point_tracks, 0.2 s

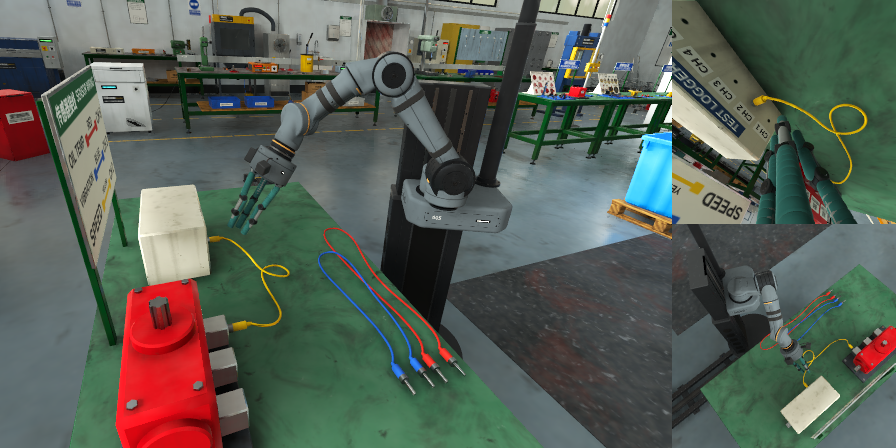R -239 2 914, -51 85 10, 65 31 69, 26. Base. Camera 539, 6 -89 -45
0: (262.5, 182.0, 0.902)
1: (230.6, 220.9, 0.898)
2: (246.2, 226.6, 0.930)
base: (0.000, 0.000, 0.000)

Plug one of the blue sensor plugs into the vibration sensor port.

0: (277.6, 186.4, 0.875)
1: (248.9, 229.8, 0.859)
2: (262.8, 234.0, 0.896)
